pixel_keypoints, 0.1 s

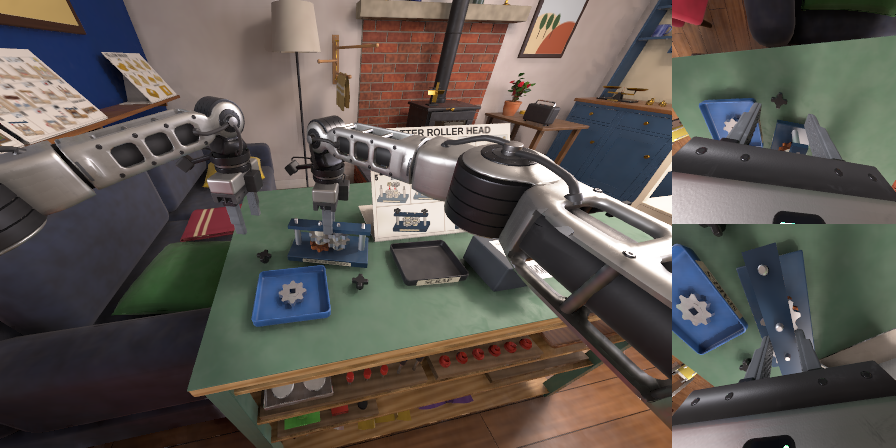R -16 1 544, 0 81 59, 13 -59 80, 32. L -196 -11 502, 0 81 59, 13 -59 80, 62. Base. Head -1 36. Camera 413, 0 -81 -59

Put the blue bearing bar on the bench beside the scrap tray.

R491426491491503503494489483 B500500500 E501500
